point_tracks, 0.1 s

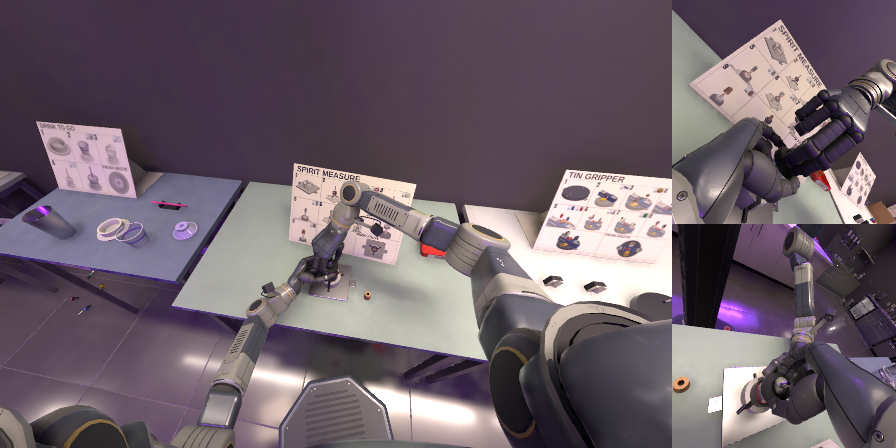R -17 122 696, 0 64 77, -71 54 -45, 35, tips 15 22 124, 24 72 125, 6 72 125, -10 40 66, -21 39 59. L -21 137 714, 99 -11 9, 14 76 -63, 28, tips 15 -17 124, 15 -75 125, 7 -45 62, -10 -43 56, -22 -42 50. Base. Head -9 50. Camera 730, 0 -64 -76
0: (328.7, 239.8, 0.604)
1: (335.9, 257.0, 0.709)
2: (323.1, 268.0, 0.684)
3: (0.015, 0.022, 0.124)
4: (0.024, 0.072, 0.125)
5: (0.006, 0.072, 0.125)
6: (-0.010, 0.040, 0.066)
7: (-0.021, 0.039, 0.059)
10: (290.6, 270.7, 0.703)
11: (329.5, 272.6, 0.699)
12: (327.6, 259.4, 0.729)
13: (0.015, -0.017, 0.124)
14: (0.015, -0.075, 0.125)
15: (0.007, -0.045, 0.062)
16: (-0.010, -0.043, 0.056)
17: (-0.022, -0.042, 0.050)
base: (0.000, 0.000, 0.000)
head: (-0.151, 0.868)

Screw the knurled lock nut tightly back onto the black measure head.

0: (328.3, 239.3, 0.605)
1: (332.1, 254.7, 0.714)
2: (326.2, 269.6, 0.680)
3: (0.015, 0.022, 0.125)
5: (0.007, 0.072, 0.126)
7: (-0.021, 0.040, 0.060)
10: (290.6, 270.7, 0.703)
11: (329.1, 270.6, 0.704)
12: (327.9, 261.5, 0.725)
13: (0.015, -0.035, 0.121)
14: (0.018, -0.056, 0.122)
15: (0.007, -0.044, 0.063)
17: (-0.021, -0.042, 0.050)
head: (-0.153, 0.868)
